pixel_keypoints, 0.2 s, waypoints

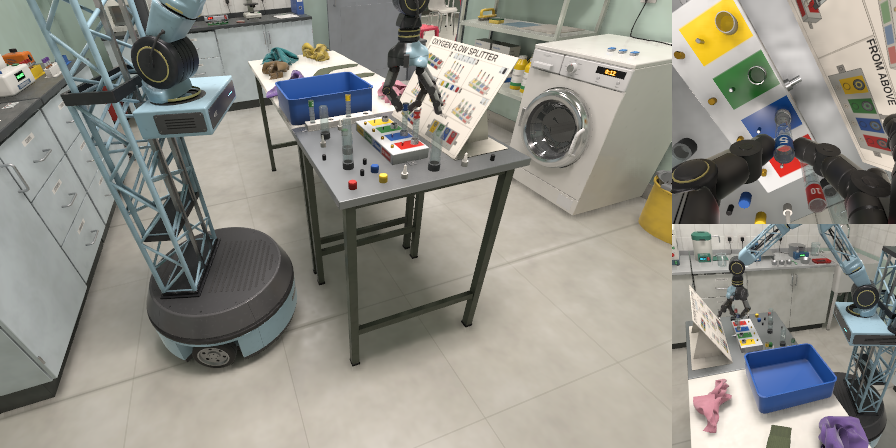R 212 -363 1068, 7 80 60, 97 8 -23, 13, tips 0 -20 175, 30 100 174, 0 17 177, -30 97 176. Base. Camera 1290, -5 -80 -60

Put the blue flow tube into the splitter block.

R570260502565322500572322503t500508497i500500500m500486494r500500500
